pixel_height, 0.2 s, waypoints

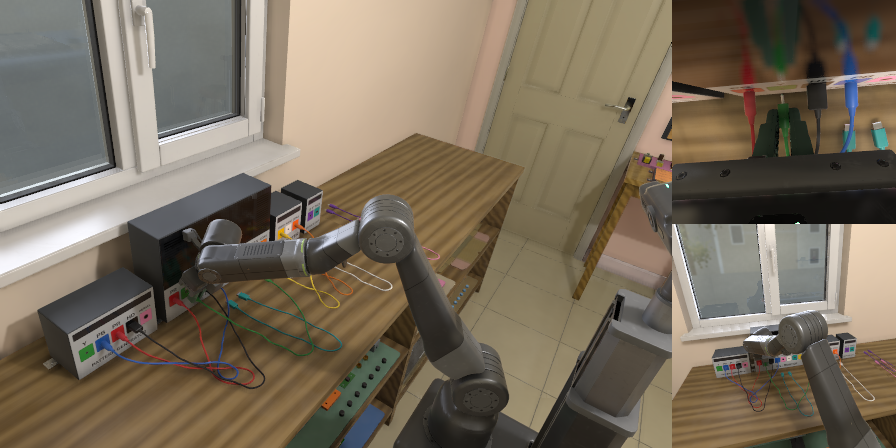R -259 779 889, -35 91 23, 56 0 83, 10. Base. Camera 851, 6 52 85, 99 -11 0

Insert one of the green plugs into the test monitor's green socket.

R193293072500500500490 B500500500
